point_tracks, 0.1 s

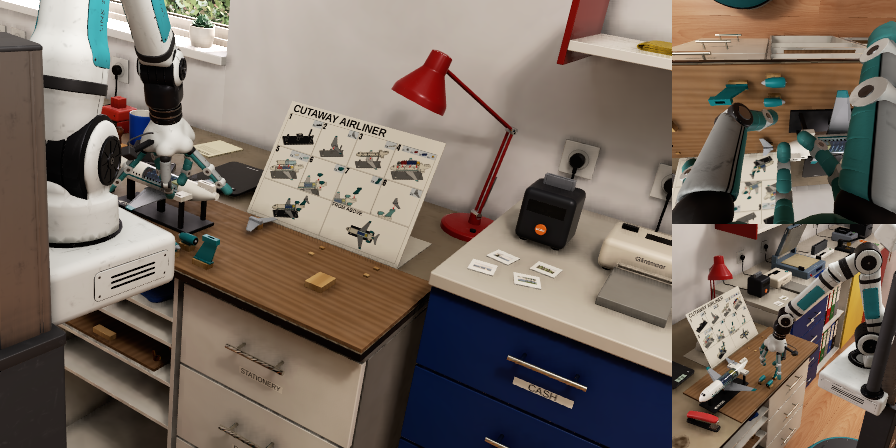R -328 -79 1373, -7 80 59, -6 -60 80, 35, tips 0 -25 147, 113 -36 129, 15 20 146, -15 21 147, -113 -37 129. Base. Camera 661, 13 -91 -39
0: (166.4, 130.7, 1.302)
1: (168.9, 191.3, 1.351)
2: (172.6, 176.2, 1.395)
3: (0.000, -0.025, 0.147)
4: (0.113, -0.036, 0.129)
5: (0.015, 0.020, 0.146)
6: (-0.015, 0.021, 0.147)
7: (-0.113, -0.037, 0.129)
base: (0.000, 0.000, 0.000)

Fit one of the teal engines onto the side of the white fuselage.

0: (165.9, 141.9, 1.312)
1: (165.0, 202.7, 1.355)
2: (176.2, 189.2, 1.401)
3: (0.000, -0.026, 0.147)
